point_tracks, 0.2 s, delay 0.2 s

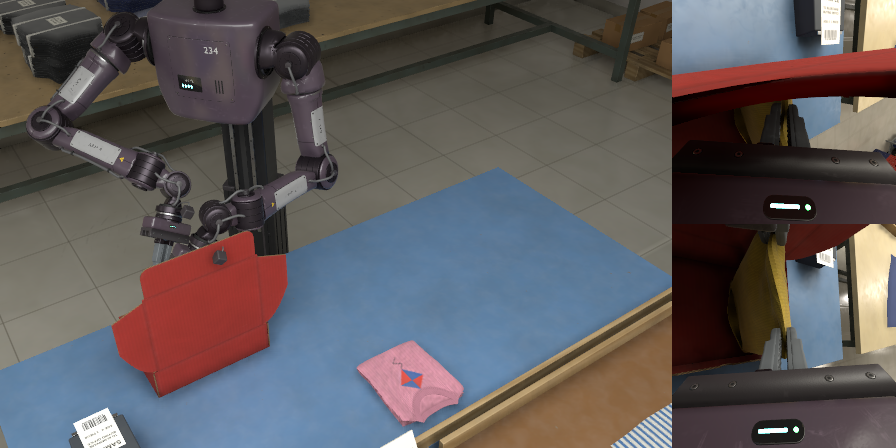R -427 110 1756, -17 98 -10, -68 -19 -71, 6. L -356 172 1675, -41 90 14, -79 -27 -55, 8. Base. Camera 1350, -1 -80 -60
0: (167.2, 219.8, 1.768)
1: (162.2, 269.5, 1.765)
2: (152.9, 267.9, 1.747)
10: (199.6, 251.0, 1.658)
11: (174.2, 296.6, 1.667)
12: (185.1, 299.2, 1.682)
base: (0.000, 0.000, 0.000)

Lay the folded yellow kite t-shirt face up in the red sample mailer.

0: (175.2, 223.6, 1.787)
1: (171.3, 272.8, 1.786)
2: (162.9, 271.7, 1.769)
10: (207.2, 254.5, 1.676)
11: (183.7, 300.1, 1.689)
12: (194.8, 302.2, 1.704)
